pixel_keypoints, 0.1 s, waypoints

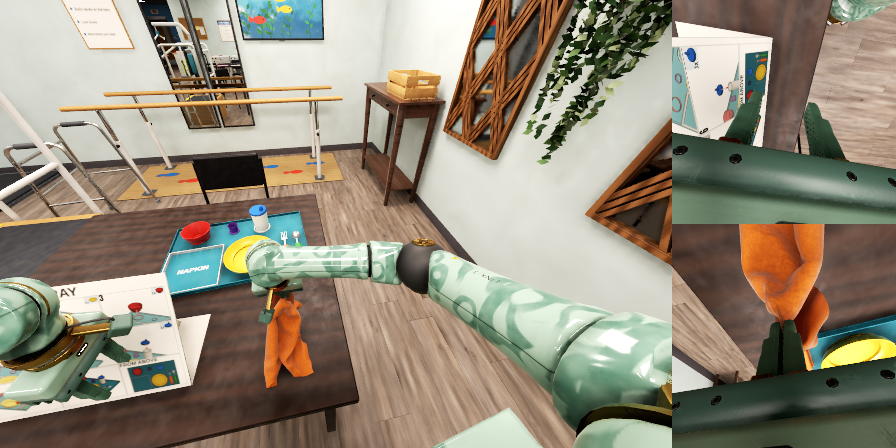R -141 189 612, -4 55 84, -99 12 -12, 2. L -399 268 398, -1 76 65, 10 64 -76, 46. Base. Head -18 40. Camera 677, 0 -77 -64

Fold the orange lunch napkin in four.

R445579613456594603446596602 L222682501263757500288693500 B500500500
